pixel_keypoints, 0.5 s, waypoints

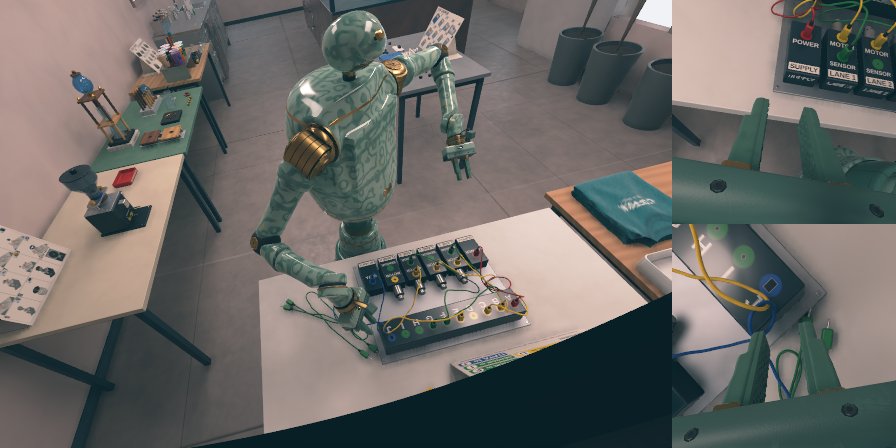R 101 298 878, 53 66 53, -33 73 -60, 26. L 489 -182 1143, 20 98 -5, -98 20 -2, 26. Base. Camera 985, -13 -67 -73

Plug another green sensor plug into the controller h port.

R507631578529661550519679560 L619382500
